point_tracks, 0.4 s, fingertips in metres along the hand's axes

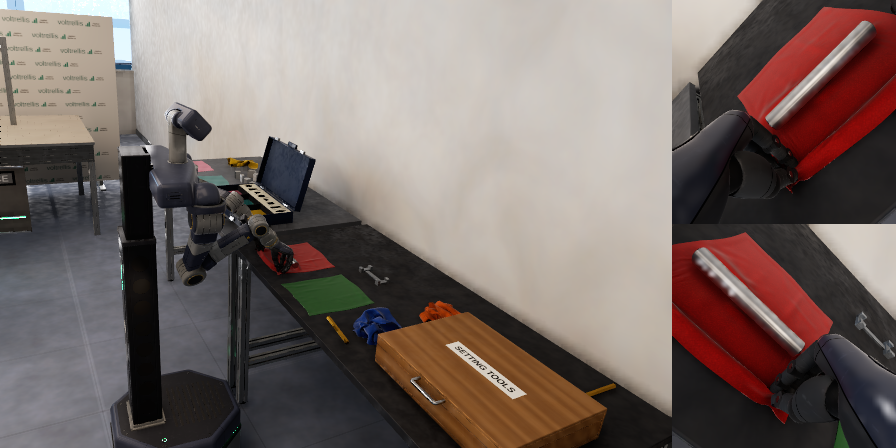R -222 176 2139, -8 93 36, 78 -16 60, 0, tips 15 42 125, 22 52 126, 4 51 126, -13 47 122, -27 49 109. L -323 103 2308, -7 93 35, -95 5 -31, 0, tips 16 -42 125, 22 -54 127, 3 -45 124, -12 -47 122, -28 -49 109. Base. Camera 1799, 8 -93 -35
0: (280.5, 239.5, 2.096)
1: (276.9, 267.9, 2.133)
2: (281.2, 266.8, 2.145)
3 thumb: (0.015, 0.042, 0.125)
4 index: (0.022, 0.052, 0.126)
5 middle: (0.004, 0.051, 0.126)
6 ring: (-0.013, 0.047, 0.122)
7 little: (-0.027, 0.049, 0.109)
10: (260.1, 220.8, 2.266)
11: (257.2, 247.1, 2.305)
12: (261.8, 246.9, 2.312)
13 thumb: (0.016, -0.042, 0.125)
14 index: (0.022, -0.054, 0.127)
15 middle: (0.003, -0.045, 0.124)
16 ring: (-0.012, -0.047, 0.122)
17 little: (-0.028, -0.049, 0.109)
base: (0.000, 0.000, 0.000)

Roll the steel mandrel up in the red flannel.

0: (283.6, 236.9, 2.098)
1: (279.1, 265.5, 2.132)
2: (283.4, 264.6, 2.144)
3 thumb: (0.019, 0.076, 0.107)
4 index: (0.019, 0.031, 0.116)
5 middle: (0.005, 0.041, 0.121)
6 ring: (-0.013, 0.048, 0.122)
10: (263.6, 218.3, 2.270)
11: (259.3, 244.7, 2.306)
12: (264.1, 244.7, 2.313)
13 thumb: (0.019, -0.075, 0.107)
14 index: (0.019, -0.033, 0.117)
15 middle: (0.005, -0.039, 0.120)
17 little: (-0.027, -0.049, 0.109)
